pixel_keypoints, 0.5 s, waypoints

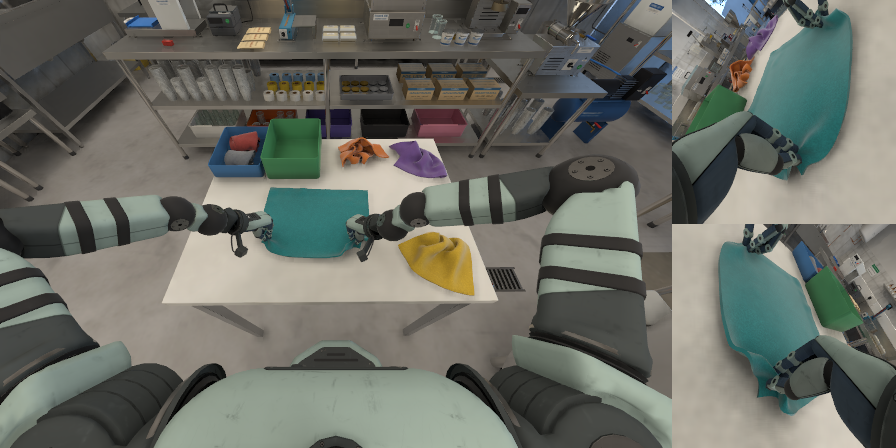R 56 45 678, 0 56 83, -62 -65 44, 2, tips 13 28 105, 18 43 106, 4 42 105, -10 39 103. L -209 36 683, 0 56 83, -66 62 -43, 0, tips 13 -29 105, 18 -41 105, 4 -43 105, -10 -38 102. Base. Head 0 56. Camera 1411, 0 -56 -83

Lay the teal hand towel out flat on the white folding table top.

R522468459520510468517505463t505541476i497476486m500490494r501494497 L417463459426505464432499465t505460476i497522488m500511493r500499500 B500500500
